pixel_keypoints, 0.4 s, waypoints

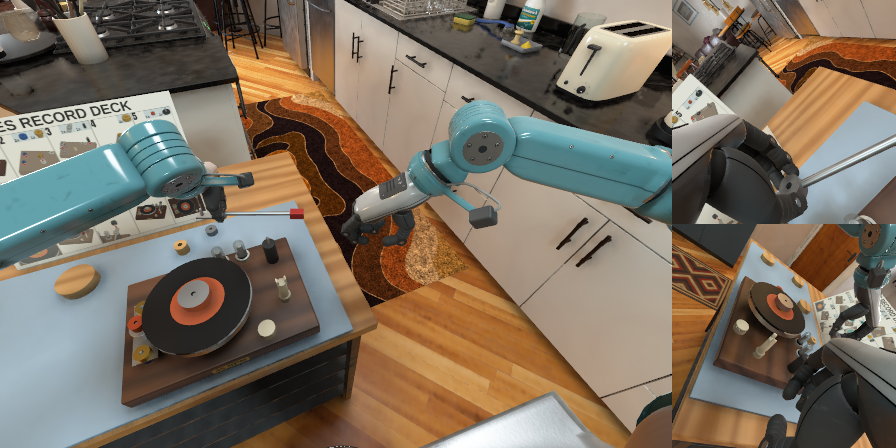R 65 33 489, 0 66 75, -100 -4 3, 10, tips 18 29 106, 18 65 107, 6 43 75. L -222 -23 558, -2 66 75, 31 72 -63, 14, tips 16 -34 123, 23 -63 125, 6 -62 124. Base. Head -18 49. Camera 561, 0 -66 -75

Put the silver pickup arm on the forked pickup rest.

R546448500546529501531528500t500499500i500500500m500500500 L376392444394482461398469447t500480492i498512496m500510496 B500500500
